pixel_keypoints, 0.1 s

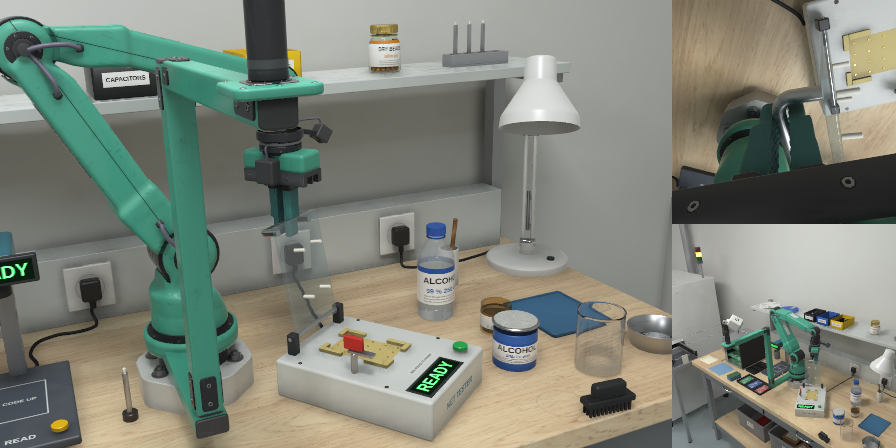R -77 4 1124, 4 95 30, 84 13 -53, 10. Camera 560, -4 -95 -30

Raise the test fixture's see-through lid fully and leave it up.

R440393506440505502450507507
